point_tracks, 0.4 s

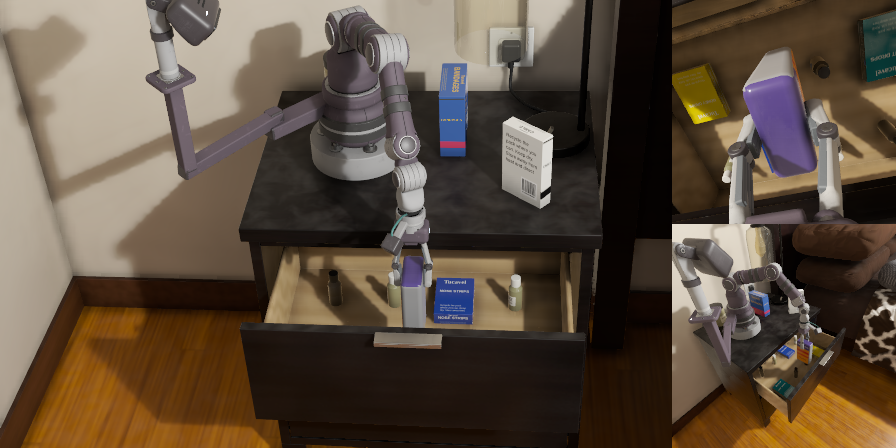R 123 84 1800, 6 83 56, -99 -2 15, 34. Camera 1397, -8 -79 -61
0: (409.7, 213.2, 1.733)
1: (428.5, 275.7, 1.796)
2: (395.0, 274.8, 1.804)

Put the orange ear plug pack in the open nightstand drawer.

0: (410.1, 233.4, 1.757)
1: (428.1, 294.6, 1.819)
2: (396.8, 293.8, 1.827)
